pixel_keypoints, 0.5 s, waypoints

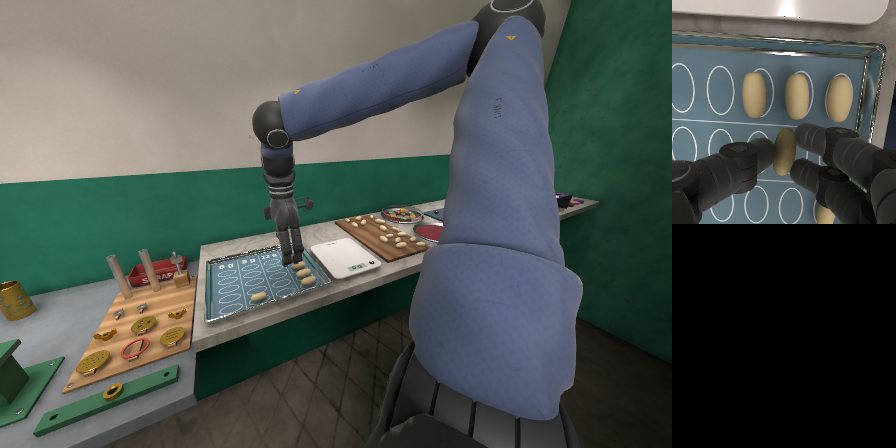R -135 91 639, 1 92 39, 46 34 -82, 11, tips 0 -18 176, 15 17 178, -15 16 178. Base. Head -56 22. Camera 406, 0 -92 -38

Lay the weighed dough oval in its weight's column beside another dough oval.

R413520434419576432421582445t500503499i500498499m500497499 B500500500
